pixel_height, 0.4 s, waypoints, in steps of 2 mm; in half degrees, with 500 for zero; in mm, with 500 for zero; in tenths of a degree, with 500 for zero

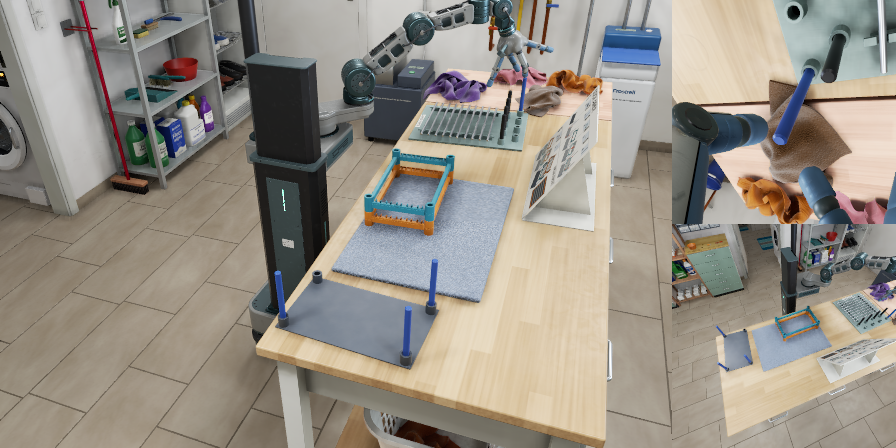R 652 743 2134, 42 90 8, -19 0 98, 40, tips 0 -30 158, 124 0 138, 0 30 157, -124 0 138. Base. Camera 1812, -2 55 84, 100 4 0

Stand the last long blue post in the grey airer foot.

R520073528500501500492t500505500i500500500m500496500r500500500
